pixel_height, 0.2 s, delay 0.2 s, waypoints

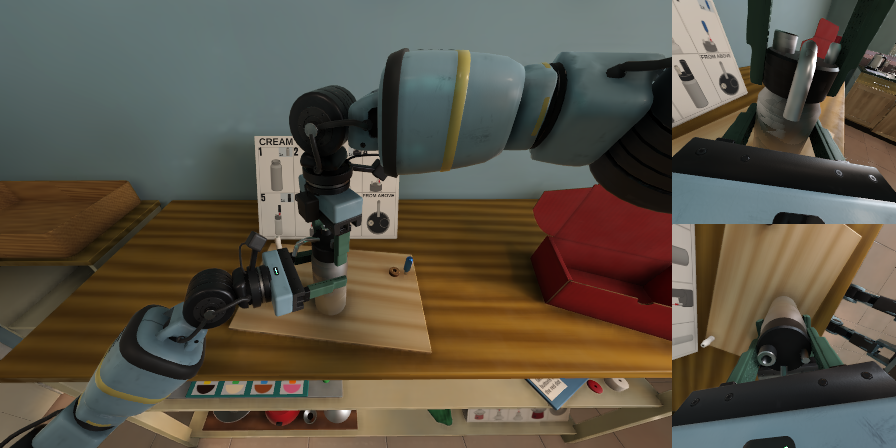R -12 277 292, 0 100 0, 53 0 -85, 62. L -9 336 293, 90 14 41, 42 0 -91, 68. Base. Head 0 38. Camera 463, 0 62 79, 100 0 0

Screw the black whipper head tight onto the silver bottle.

R328244188500576501494 L331266127500500500494 B500500500 E499501
